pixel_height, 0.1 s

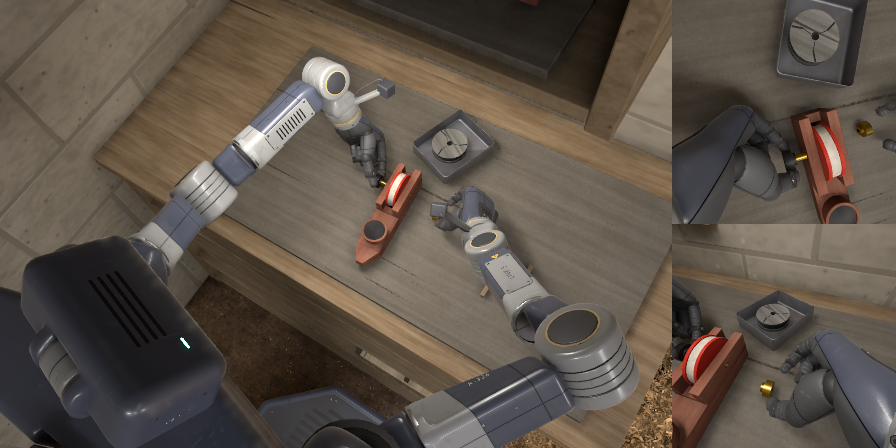R 52 1112 551, -49 82 29, 51 0 86, 21, tips 15 22 125, 15 72 125, 6 44 74, -10 40 66, -21 39 60. L -79 1108 635, 10 60 -79, -33 -73 -60, 13, tips 15 -27 124, 15 -65 125, 7 -45 63, -10 -43 56, -22 -42 51. Base. Camera 1165, -13 89 43, 99 14 0

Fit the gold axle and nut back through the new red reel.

R445212050t500500500i500500500m500500500r500500500l500500500 L376177057500500500487t501489497i502510498m500500500r500500500l500500500 B500500500
